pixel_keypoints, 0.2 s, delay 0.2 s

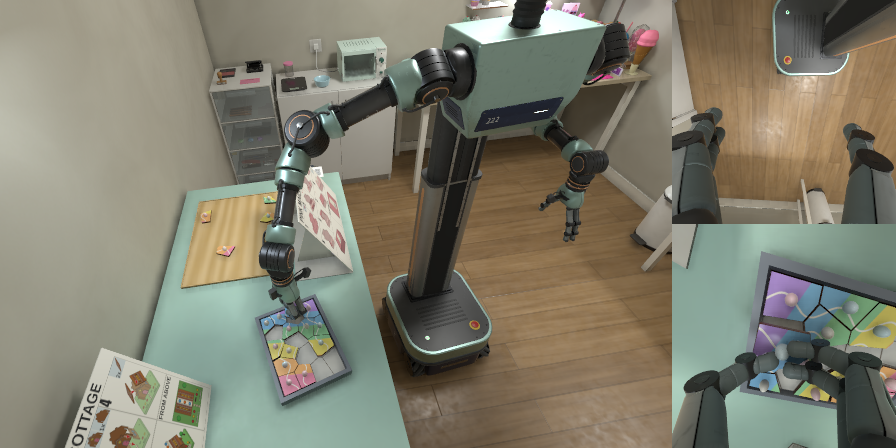R -131 250 1012, 5 73 69, 66 49 -57, 5, tips 0 -14 130, 12 11 131, -12 6 129. L 739 -8 1175, 2 72 69, -18 -68 72, 126, tips 0 75 145, 12 -74 147, -12 -74 147. Base. Camera 930, -5 -72 -69

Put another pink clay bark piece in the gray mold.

R447587508452621505455626511t500503498i500495497m500501500 L733454500 B500500500
